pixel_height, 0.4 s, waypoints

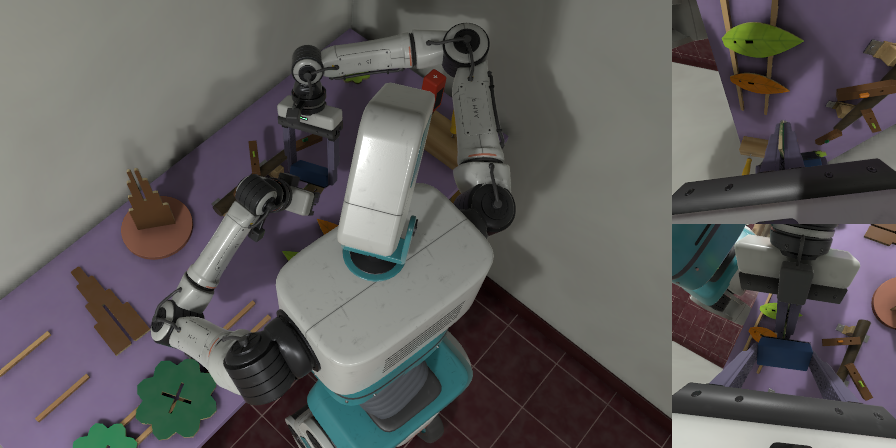R -32 1223 821, 3 95 -33, -88 18 43, 89. L -32 1275 789, 39 79 47, -88 18 43, 3. Base. Camera 1422, 1 87 49, 100 -2 0

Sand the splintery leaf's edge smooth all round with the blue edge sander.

R310174200499501500490 L311195151503500499498 B500500500
